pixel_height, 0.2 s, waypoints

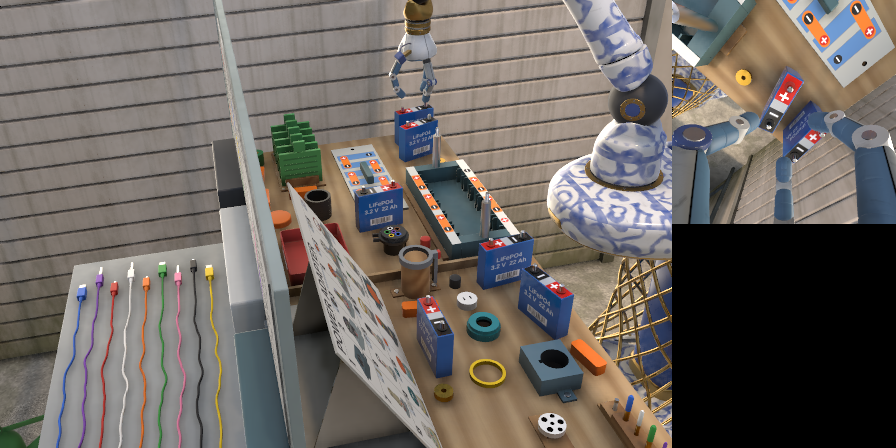R 163 668 1609, 0 100 0, -48 0 88, 55, tips 0 -36 147, 31 18 147, -30 17 146. Base. Camera 838, -3 54 84, 100 5 0

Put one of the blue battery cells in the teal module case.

R416097155500500500501i500500500m500500500
